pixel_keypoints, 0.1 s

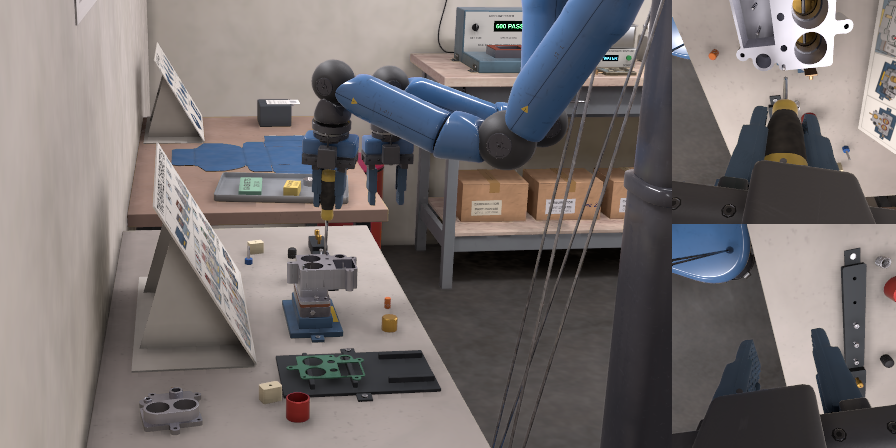R 99 -52 2093, -2 96 30, -99 2 -14, 46. L -14 -45 1927, -4 90 43, -99 -10 12, 29. Base. Camera 746, 2 -95 -30

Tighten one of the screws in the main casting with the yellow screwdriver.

R550371500565459500532460500 L487366505479461498490460504 B500500500
